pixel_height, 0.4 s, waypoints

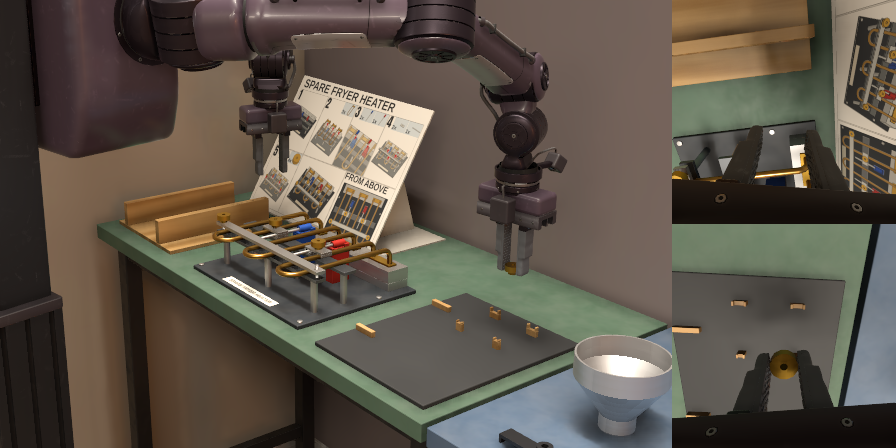R 269 572 1462, 1 100 0, 71 0 -71, 24. L -122 553 1920, 0 100 0, 91 0 41, 38. Base. Camera 702, 0 33 94, 100 0 0

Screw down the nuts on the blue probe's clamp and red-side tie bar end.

R445256129500403500477 L271174146500412500500 B500500500
